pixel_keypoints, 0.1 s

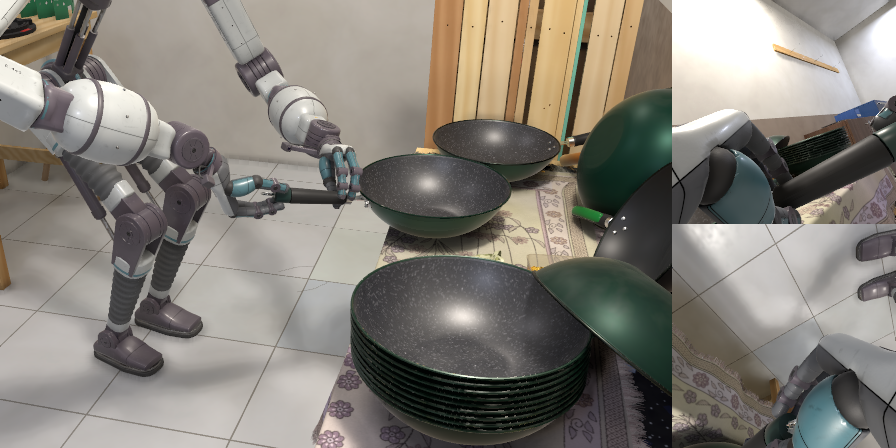R -129 -56 1576, 92 3 39, -31 67 68, 26, tips 21 27 154, 30 72 155, 6 76 155. L 10 -63 1635, 9 91 -42, -40 41 82, 23, tips 22 -37 153, 29 -80 155, 5 -80 154. Base. Camera 1347, 2 -89 -46

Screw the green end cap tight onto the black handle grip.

R386457500442453503439467498t501509498i499495498m500497499 L499389500501461496506453504t503480494i500514496m501506498 B500500500
